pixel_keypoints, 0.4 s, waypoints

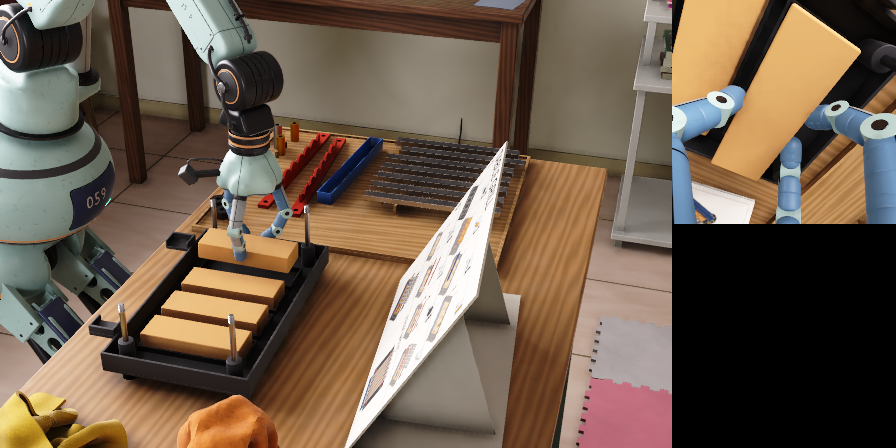R -129 23 1459, -3 89 46, 28 -44 85, 43, tips 0 -41 147, 16 17 143, -17 17 143. Base. Camera 1585, -1 -87 -48

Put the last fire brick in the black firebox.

R417432508410549512421528503t500526492i494482494m506483494 B500500500
